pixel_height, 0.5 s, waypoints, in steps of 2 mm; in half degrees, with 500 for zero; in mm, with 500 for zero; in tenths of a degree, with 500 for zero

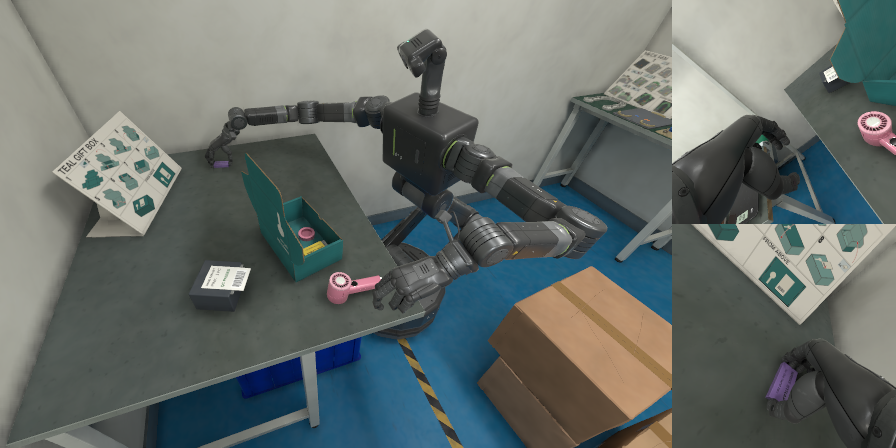R -496 752 1195, 0 100 0, -99 0 -16, 62, tips 16 14 124, 21 94 128, 4 89 125, -13 89 122, -28 90 109. L 131 567 369, -25 97 -6, 94 26 24, 44, tips 15 -17 124, 23 -76 125, 7 -77 125, -10 -40 66, -21 -40 59. Base. Camera 1569, 1 68 73, 100 -2 0

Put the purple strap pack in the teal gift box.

R222148450500488500485t498510499i500500500m501490499r500499500l500501500 Lt500500500i500500500m500500500r500500499l500500500 B500500500
